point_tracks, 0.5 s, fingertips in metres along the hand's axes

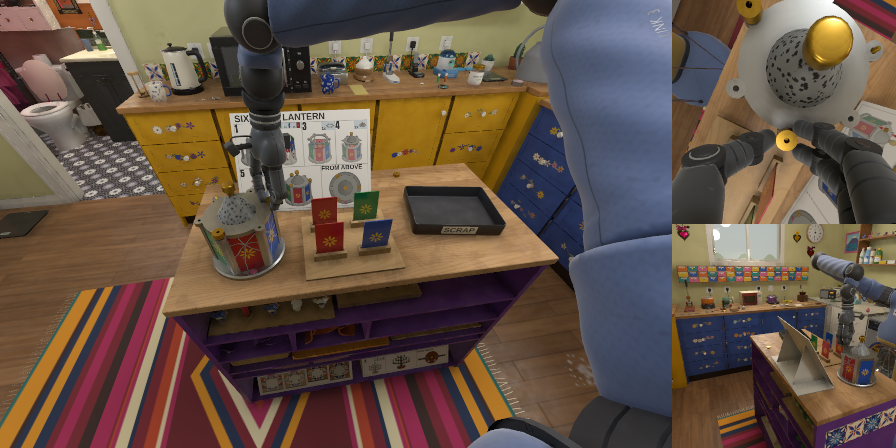R -157 -64 636, -10 75 65, -53 -59 60, 19, tips 0 -21 176, 15 20 178, -15 21 178. Camera 554, 0 -73 -68
0: (266.9, 150.6, 0.558)
1: (273.5, 201.0, 0.624)
2: (267.4, 192.5, 0.648)
3 thumb: (0.000, -0.021, 0.176)
4 index: (0.015, 0.020, 0.178)
5 middle: (-0.015, 0.021, 0.178)

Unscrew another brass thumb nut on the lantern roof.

0: (267.5, 150.0, 0.558)
1: (274.9, 197.0, 0.635)
2: (267.4, 195.0, 0.638)
3 thumb: (0.000, -0.007, 0.172)
4 index: (0.015, 0.008, 0.174)
5 middle: (-0.015, 0.010, 0.175)
